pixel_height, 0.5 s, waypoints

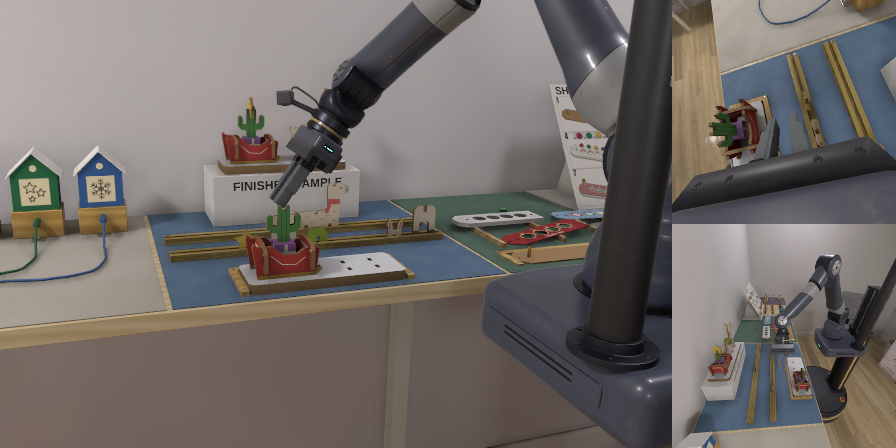R -84 263 1044, -55 81 -20, -33 0 94, 17. Base. Camera 371, 1 28 96, 100 -3 0

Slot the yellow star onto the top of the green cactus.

R267205083500501500500 B500500501
